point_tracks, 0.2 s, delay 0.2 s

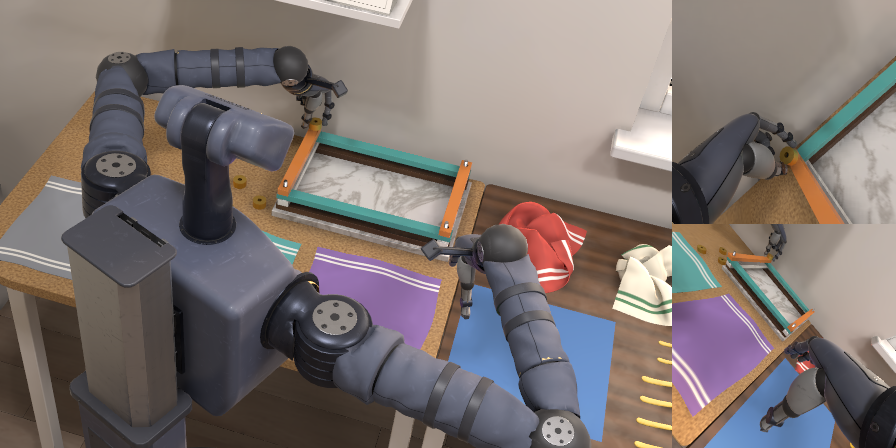R 212 104 1679, -8 72 69, -4 -69 72, 96, tips 15 -12 123, 21 106 124, 4 106 125, -13 107 122, -28 104 102. L -44 -216 2073, -8 72 69, -45 59 -67, 4, tips 0 -33 125, 31 -61 126, 7 -44 69, -10 -42 61, -22 -41 56. Base. Camera 2144, 8 -72 -69
0: (472.6, 234.0, 1.596)
1: (464.8, 310.4, 1.637)
2: (455.7, 260.0, 1.721)
3: (0.015, -0.012, 0.123)
4: (0.021, 0.106, 0.124)
5: (0.004, 0.106, 0.125)
6: (-0.013, 0.107, 0.122)
7: (-0.028, 0.104, 0.102)
10: (317.8, 72.7, 1.990)
11: (311.4, 123.1, 2.065)
12: (316.8, 117.0, 2.081)
13: (0.000, -0.033, 0.125)
14: (0.031, -0.061, 0.126)
15: (0.007, -0.044, 0.069)
16: (-0.010, -0.042, 0.061)
17: (-0.022, -0.041, 0.056)
base: (0.000, 0.000, 0.000)

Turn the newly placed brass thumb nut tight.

0: (472.4, 233.9, 1.596)
1: (464.7, 310.3, 1.637)
2: (455.6, 259.9, 1.721)
10: (317.7, 72.9, 1.990)
11: (309.9, 124.9, 2.060)
12: (318.1, 115.5, 2.086)
13: (0.017, -0.024, 0.124)
14: (0.014, -0.069, 0.125)
15: (0.007, -0.044, 0.068)
